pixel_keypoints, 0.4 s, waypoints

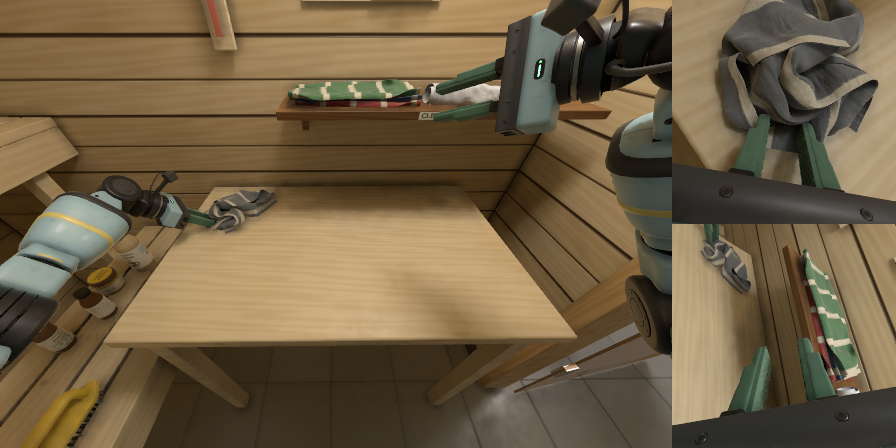R 159 -176 324, -64 -14 76, 1 -98 -18, 28. L -392 -13 681, 50 25 83, 67 50 -55, 27. Base. Head 0 42. Camera 1263, 0 -74 -67

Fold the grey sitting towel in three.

R722272503 L327476505374498511369491499 B500500500 E499500
